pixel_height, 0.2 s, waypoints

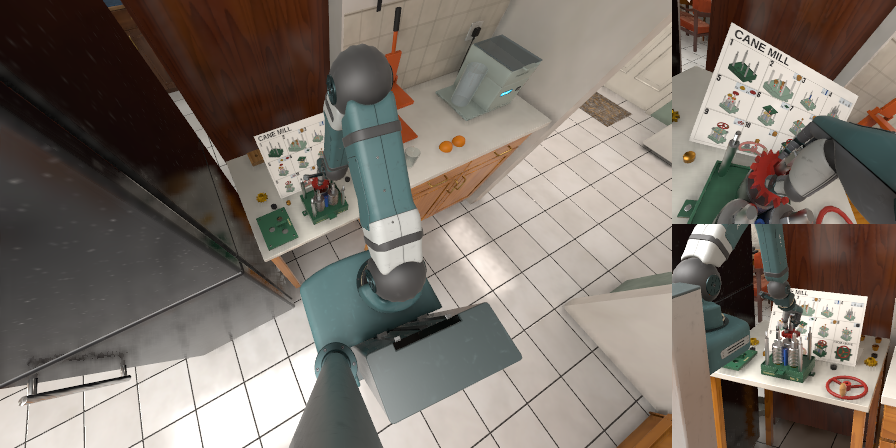R -68 753 574, -19 98 -1, -9 -1 100, 14, tips 16 26 124, 15 65 125, 7 45 63. Base. Camera 929, 0 90 44, 100 0 0

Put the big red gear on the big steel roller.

R319179174501489492486t500518495i503483495m500500500 B500500500
